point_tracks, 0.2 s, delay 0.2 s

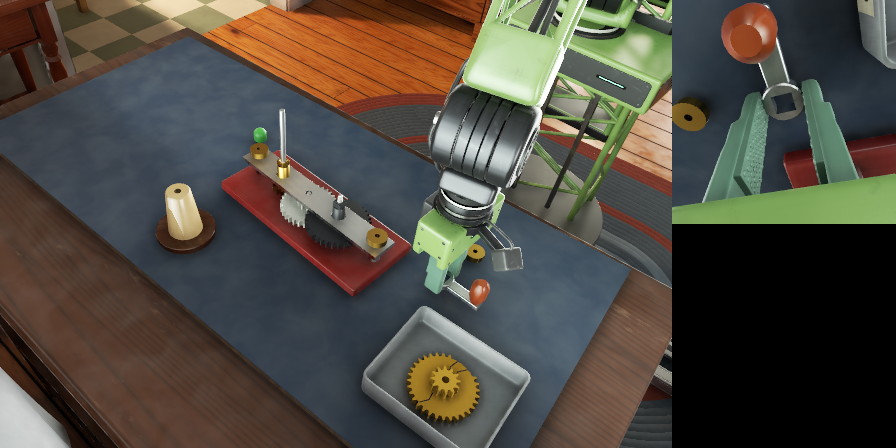R 142 76 735, -5 69 72, -70 49 -51, 28. Camera 606, 5 -69 -73
0: (459.1, 217.4, 0.648)
1: (451.0, 269.9, 0.748)
2: (429.4, 289.5, 0.723)

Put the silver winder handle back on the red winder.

0: (423.9, 164.4, 0.624)
1: (413.5, 231.0, 0.716)
2: (403.8, 238.8, 0.706)
